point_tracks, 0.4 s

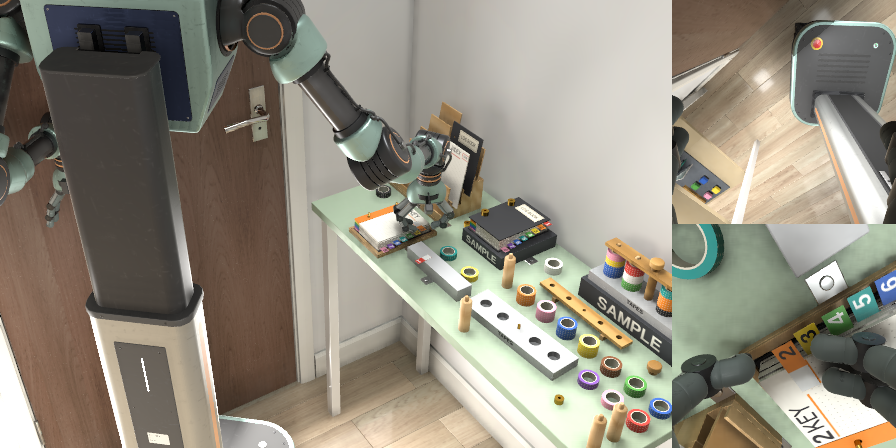R 207 11 1990, -1 77 64, -100 1 -3, 36, tips 0 -26 129, 12 24 130, -12 31 129. L -561 -4 1850, 1 81 58, 98 11 -16, 126, tips 0 75 145, 12 -74 147, -12 -74 147. Base. Camera 1206, -2 -81 -58
0: (425.9, 187.6, 1.913)
1: (433.7, 227.4, 1.991)
2: (410.2, 227.8, 1.989)
3: (0.000, -0.026, 0.129)
4: (0.012, 0.024, 0.130)
5: (-0.012, 0.031, 0.129)
10: (71.9, 175.4, 1.781)
11: (113.0, 224.9, 1.838)
12: (51.6, 217.7, 1.862)
13: (0.000, 0.075, 0.145)
14: (0.012, -0.074, 0.147)
15: (-0.012, -0.074, 0.147)
base: (0.000, 0.000, 0.000)

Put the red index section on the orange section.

0: (425.5, 178.9, 1.901)
1: (433.2, 219.3, 1.979)
2: (409.9, 219.6, 1.977)
4: (0.012, 0.026, 0.131)
5: (-0.012, 0.026, 0.131)
10: (71.8, 175.3, 1.781)
11: (112.9, 224.8, 1.839)
12: (51.5, 217.6, 1.862)
